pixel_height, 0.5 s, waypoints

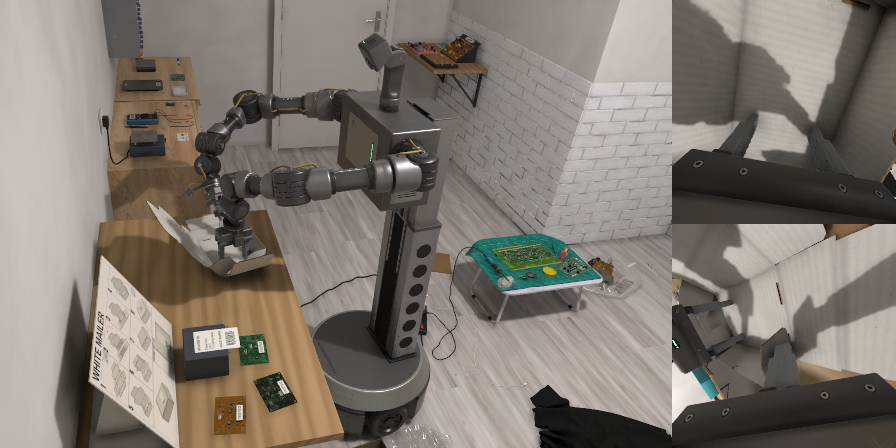R -312 1094 1699, 34 77 -55, -41 64 65, 0. L -253 1124 1535, -4 100 7, 85 0 52, 70. Base. Camera 1139, 4 53 85, 100 -8 0

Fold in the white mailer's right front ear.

R232226045500500500503 L232258006500500500501 B500500500
